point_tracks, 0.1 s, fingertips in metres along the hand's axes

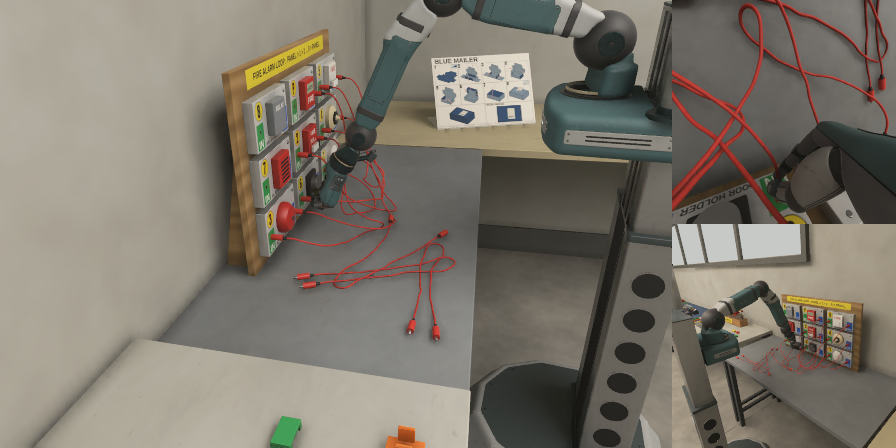R -59 -67 1392, -57 16 81, -12 95 -28, 0, tips 17 38 123, 17 55 125, 6 45 64. Base. Camera 1442, -4 -89 -45
0: (338.8, 188.2, 1.295)
1: (313.3, 194.5, 1.394)
2: (312.4, 201.6, 1.389)
3 thumb: (0.017, 0.038, 0.123)
4 index: (0.017, 0.055, 0.125)
5 middle: (0.006, 0.045, 0.064)
base: (0.000, 0.000, 0.000)

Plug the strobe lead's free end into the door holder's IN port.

0: (339.8, 188.0, 1.295)
1: (314.1, 194.0, 1.395)
2: (313.0, 201.2, 1.389)
3 thumb: (0.017, 0.050, 0.119)
4 index: (0.018, 0.042, 0.120)
5 middle: (0.006, 0.045, 0.063)
